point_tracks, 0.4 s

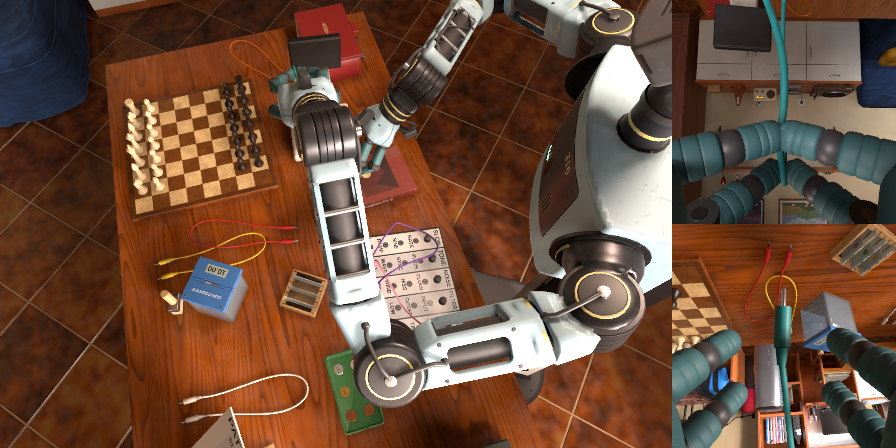R 24 -138 995, -59 53 60, 26 83 -49, 48, tips 18 -32 131, 19 32 131, -19 32 131, -19 -32 131. L -61 -223 767, -22 -53 82, -96 25 -10, 0, tips 19 4 110, 19 -7 110, -19 -7 129, -19 7 129. Base. Camera 1874, -2 -44 -90
0: (384.4, 117.6, 0.923)
1: (342.2, 143.8, 1.012)
2: (351.0, 169.1, 0.978)
3: (0.018, -0.032, 0.131)
4: (0.019, 0.032, 0.131)
5: (-0.019, 0.032, 0.131)
6: (-0.019, -0.032, 0.131)
10: (310.1, 108.5, 0.668)
11: (290.9, 85.1, 0.766)
12: (303.1, 82.3, 0.768)
13: (0.019, 0.004, 0.110)
14: (0.019, -0.007, 0.110)
15: (-0.019, -0.007, 0.129)
16: (-0.019, 0.007, 0.129)
base: (0.000, 0.000, 0.000)

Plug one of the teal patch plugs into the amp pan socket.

0: (373.5, 131.5, 0.934)
1: (331.9, 153.1, 1.024)
2: (340.4, 179.8, 0.995)
4: (0.019, 0.033, 0.130)
10: (309.5, 109.0, 0.668)
11: (290.5, 85.5, 0.766)
12: (302.6, 82.7, 0.768)
13: (0.019, -0.011, 0.097)
14: (0.019, 0.015, 0.087)
15: (-0.019, -0.003, 0.128)
16: (-0.019, 0.003, 0.128)
